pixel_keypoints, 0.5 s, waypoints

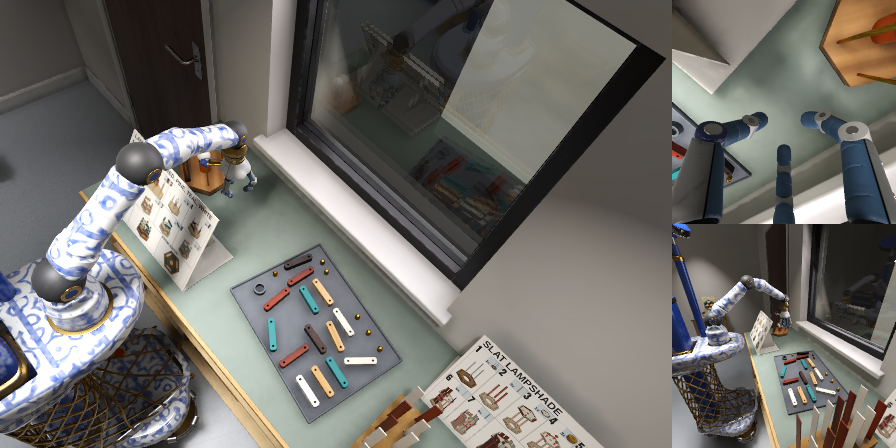R -319 -116 1539, -15 52 84, 45 -72 53, 44, tips 0 -30 147, 26 15 147, -26 15 146. Base. Camera 1423, 15 -53 -83

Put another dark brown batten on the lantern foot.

R439469498437512499436490496t500500500i500500500m500500500 B500500500
